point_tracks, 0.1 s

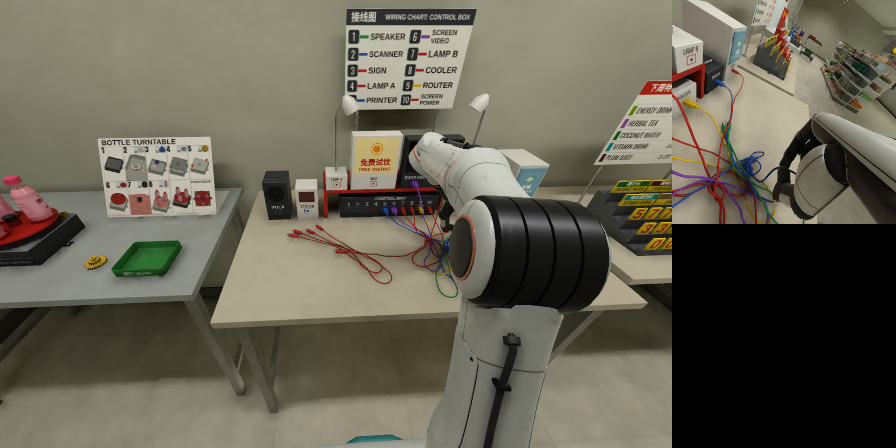R 361 27 781, 1 75 67, 99 8 -11, 0, tips 25 57 155, 27 73 157, 10 64 89, -14 61 79, -31 60 72. Base. Head -3 37. Camera 622, 0 -80 -60
0: (469.0, 199.9, 0.701)
1: (452.2, 231.9, 0.782)
2: (459.1, 232.4, 0.780)
3: (0.025, 0.057, 0.155)
4: (0.027, 0.073, 0.157)
5: (0.010, 0.064, 0.089)
6: (-0.014, 0.061, 0.079)
7: (-0.031, 0.060, 0.072)
base: (0.000, 0.000, 0.000)
head: (-0.051, 0.644)

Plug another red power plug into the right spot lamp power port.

0: (472.5, 196.8, 0.705)
1: (455.6, 229.2, 0.786)
2: (462.5, 229.7, 0.784)
3: (0.025, 0.067, 0.150)
4: (0.028, 0.063, 0.151)
5: (0.010, 0.064, 0.088)
6: (-0.015, 0.061, 0.080)
7: (-0.030, 0.060, 0.072)
